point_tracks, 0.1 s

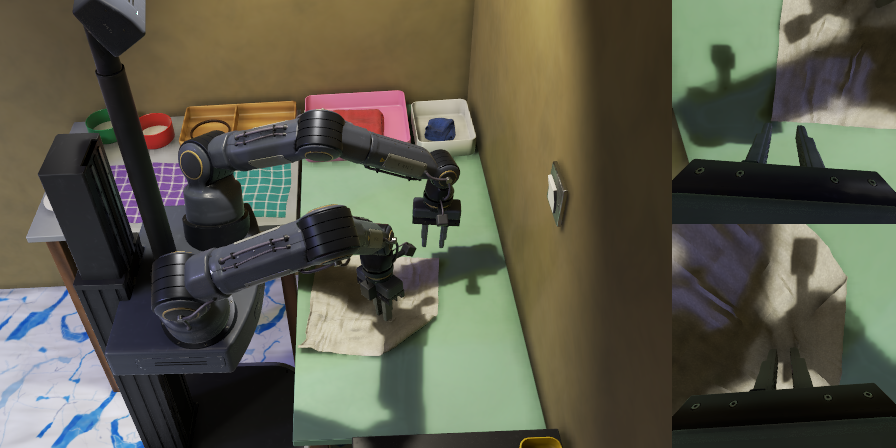R 112 205 1745, 13 78 62, 62 42 -67, 16. L 238 43 1835, 0 75 66, -100 -6 7, 31. Base. Camera 1368, -6 -73 -68
0: (377.9, 273.2, 1.671)
1: (377.9, 307.3, 1.757)
2: (388.0, 315.0, 1.733)
10: (436.4, 202.9, 1.756)
11: (421.6, 239.9, 1.837)
12: (442.5, 241.2, 1.833)
base: (0.000, 0.000, 0.000)

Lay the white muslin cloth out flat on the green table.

0: (379.7, 270.5, 1.655)
1: (376.9, 302.4, 1.746)
2: (387.2, 311.0, 1.724)
10: (436.4, 202.9, 1.756)
11: (421.6, 239.9, 1.837)
12: (442.5, 241.1, 1.833)
